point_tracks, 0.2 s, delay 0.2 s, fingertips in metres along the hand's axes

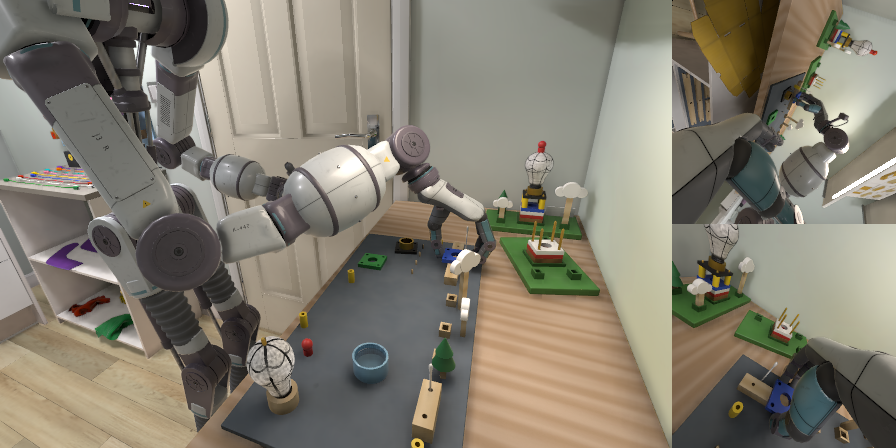R 262 61 754, 7 91 40, 91 11 -40, 48, tips 22 23 153, 30 91 155, 6 92 154. L -77 -94 907, 6 -27 -96, -64 -75 17, 119, tips 21 14 152, 30 -130 154, 6 -130 154. Base. Camera 415, -7 -91 -40
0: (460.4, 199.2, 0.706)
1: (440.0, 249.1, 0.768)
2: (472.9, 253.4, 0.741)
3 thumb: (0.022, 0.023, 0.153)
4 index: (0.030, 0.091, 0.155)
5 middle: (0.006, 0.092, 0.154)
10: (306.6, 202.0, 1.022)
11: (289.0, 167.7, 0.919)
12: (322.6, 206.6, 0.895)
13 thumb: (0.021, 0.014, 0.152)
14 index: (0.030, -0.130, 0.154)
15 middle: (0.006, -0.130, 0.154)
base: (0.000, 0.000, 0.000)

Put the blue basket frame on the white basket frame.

0: (461.3, 193.0, 0.701)
1: (444.1, 244.2, 0.760)
2: (470.1, 247.5, 0.739)
3 thumb: (0.022, 0.032, 0.152)
4 index: (0.030, 0.085, 0.154)
5 middle: (0.006, 0.088, 0.154)
13 thumb: (0.022, 0.014, 0.152)
